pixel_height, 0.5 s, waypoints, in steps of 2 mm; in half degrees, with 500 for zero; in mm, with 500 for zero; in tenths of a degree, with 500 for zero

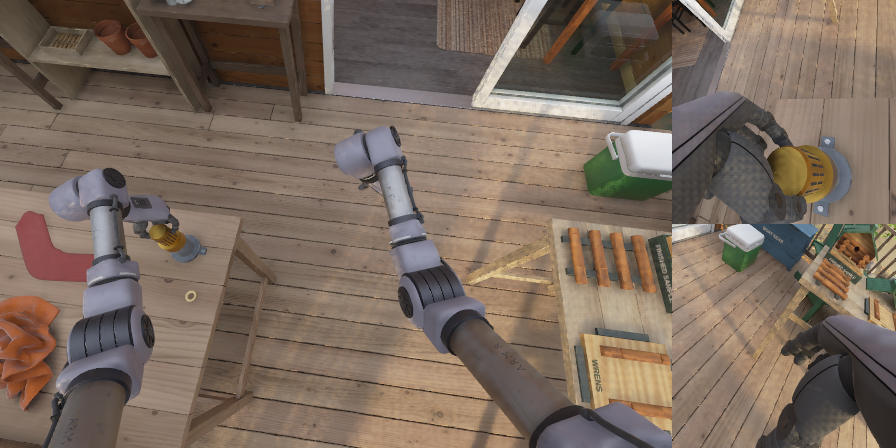R 131 744 390, -7 99 9, 99 8 -9, 96, tips 15 -12 123, 26 105 124, 5 106 125, -16 106 122, -40 102 103. L -471 763 275, -25 96 -16, -80 -30 -52, 28, tips 13 -16 124, 23 -74 125, 5 -45 62, -12 -43 56, -28 -40 51. Base. Camera 1717, 0 93 36, 100 0 0

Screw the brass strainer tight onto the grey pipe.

R382189487 L160230477500518501485t503480496i499518496m500500500r500500500l500500500 B500500500
